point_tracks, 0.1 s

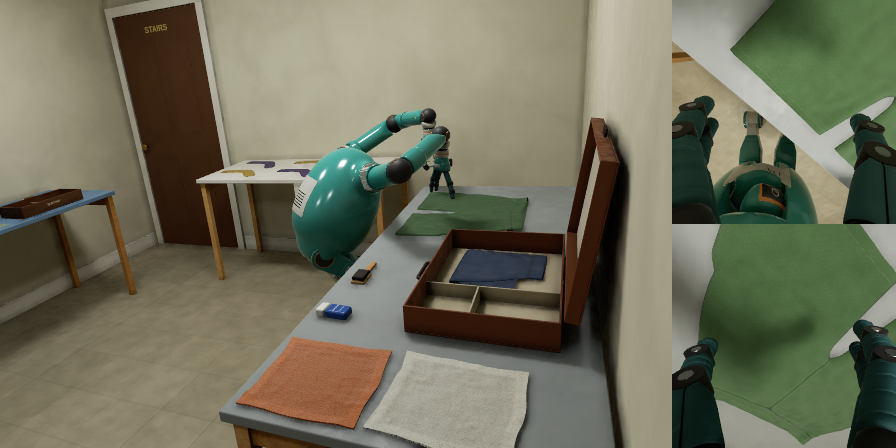R 442 -134 2041, 10 94 31, -33 -27 91, 126, tips 0 -75 146, 12 74 147, -12 74 147. L 460 -288 2393, 11 94 31, 33 26 -91, 126, tips 0 75 145, 12 -74 147, -12 -74 147. Base. Camera 1506, -10 -94 -31
0: (440.7, 162.3, 2.003)
1: (451.4, 194.5, 1.975)
2: (432.9, 187.2, 2.107)
3: (0.000, -0.075, 0.146)
4: (0.012, 0.074, 0.147)
5: (-0.012, 0.074, 0.147)
10: (428.5, 139.1, 2.355)
11: (437.4, 166.2, 2.327)
12: (422.3, 161.5, 2.459)
13: (0.000, 0.075, 0.145)
14: (0.012, -0.074, 0.147)
15: (-0.012, -0.074, 0.147)
base: (0.000, 0.000, 0.000)

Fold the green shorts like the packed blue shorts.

0: (440.8, 162.3, 2.003)
1: (451.4, 194.5, 1.975)
2: (432.9, 187.3, 2.107)
10: (428.5, 139.2, 2.355)
11: (437.4, 166.2, 2.327)
12: (422.3, 161.5, 2.459)
base: (-0.001, -0.027, 0.051)
